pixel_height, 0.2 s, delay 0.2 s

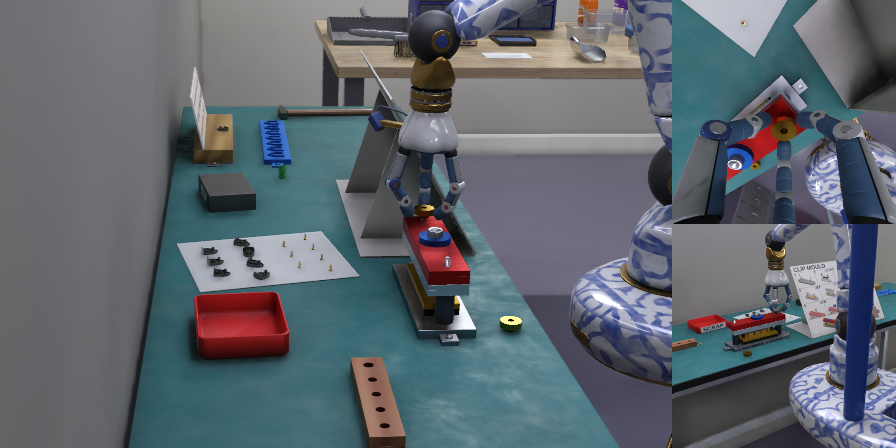R 143 507 1504, -1 100 0, 91 1 42, 34, tips 0 -25 146, 22 12 147, -22 13 147. Base. Camera 623, 1 34 94, 100 -2 0

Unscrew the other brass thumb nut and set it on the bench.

R423205116500492500491t500505500i496498500m504497500
